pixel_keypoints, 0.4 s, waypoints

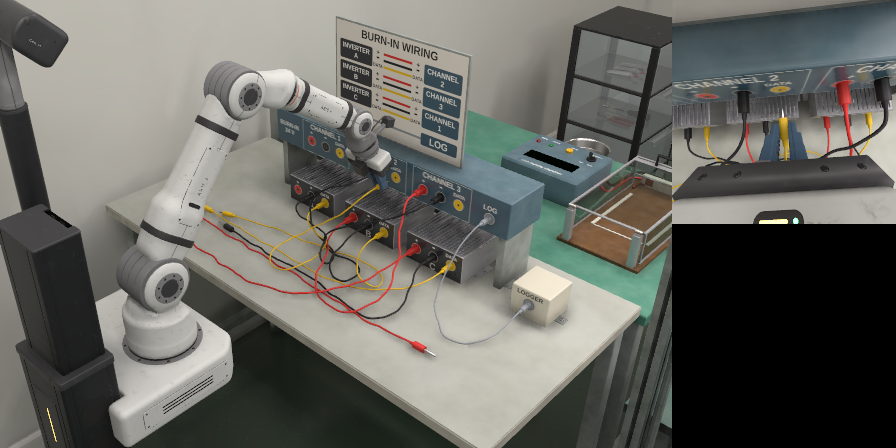R 110 -103 2003, 31 60 74, 71 37 -60, 11. Camera 1173, -1 -85 -53

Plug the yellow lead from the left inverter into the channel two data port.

R532388504542433502548438506
